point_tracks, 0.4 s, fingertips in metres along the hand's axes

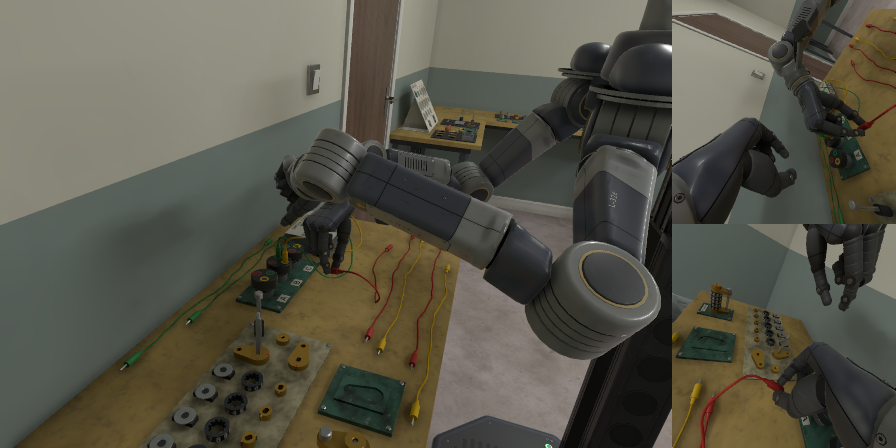R -11 81 839, -2 99 12, -69 7 -72, 1, tips 15 34 124, 16 56 125, 6 44 63, -10 41 57, -21 41 52. L -77 -18 733, -52 56 65, -19 66 -73, 8, tips 15 -31 124, 15 -64 126, 6 -43 74, -10 -40 66, -21 -39 59. Base. Camera 1333, 6 -91 -40
0: (330.5, 202.7, 0.825)
1: (332.9, 264.7, 0.847)
2: (325.3, 266.2, 0.832)
3 thumb: (0.015, 0.034, 0.124)
4 index: (0.016, 0.056, 0.125)
5 middle: (0.006, 0.044, 0.063)
6 ring: (-0.010, 0.041, 0.057)
7 little: (-0.021, 0.041, 0.052)
10: (324.6, 165.3, 0.656)
11: (286.4, 217.4, 0.723)
12: (290.8, 206.7, 0.743)
13 thumb: (0.015, -0.031, 0.124)
14 index: (0.015, -0.064, 0.126)
15 middle: (0.006, -0.043, 0.074)
16 ring: (-0.010, -0.040, 0.066)
17 little: (-0.021, -0.039, 0.059)
base: (0.000, 0.000, 0.000)

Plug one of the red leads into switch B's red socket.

0: (329.6, 179.7, 0.885)
1: (334.0, 239.3, 0.871)
2: (326.4, 238.5, 0.858)
3 thumb: (0.016, 0.046, 0.120)
4 index: (0.018, 0.045, 0.122)
5 middle: (0.006, 0.045, 0.062)
6 ring: (-0.010, 0.043, 0.056)
7 little: (-0.021, 0.041, 0.051)
10: (334.8, 144.7, 0.727)
11: (299.1, 193.6, 0.795)
12: (302.8, 184.4, 0.815)
